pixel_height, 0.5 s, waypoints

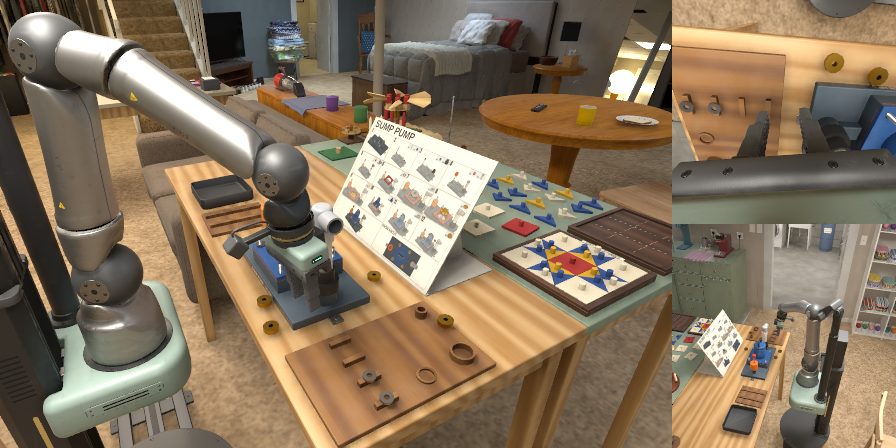R -56 423 549, 9 99 9, -62 -1 78, 34. Base. Camera 542, -1 47 88, 100 1 0

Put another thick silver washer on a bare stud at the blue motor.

R370354066502460497500
